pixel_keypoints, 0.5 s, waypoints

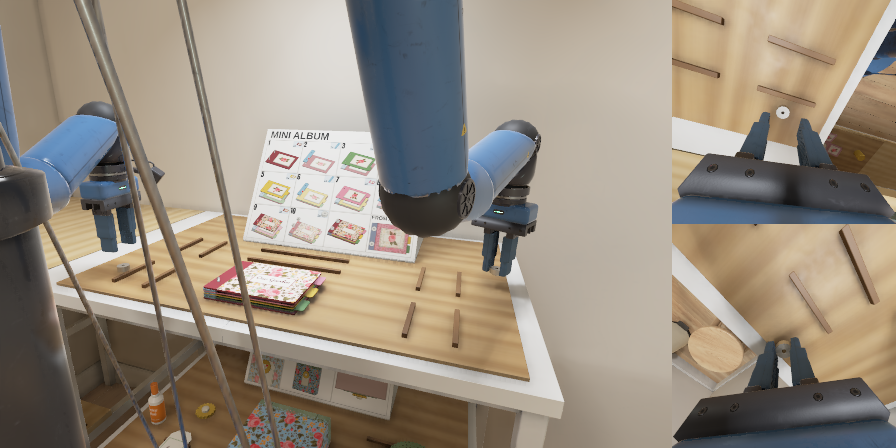R 297 77 702, -1 96 29, -70 -21 68, 21. L -423 34 743, -1 96 28, -20 27 -94, 40. Base. Camera 316, 1 -96 -28

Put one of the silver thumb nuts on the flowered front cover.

R609448505612545512593539496 L275434500272532500295518500
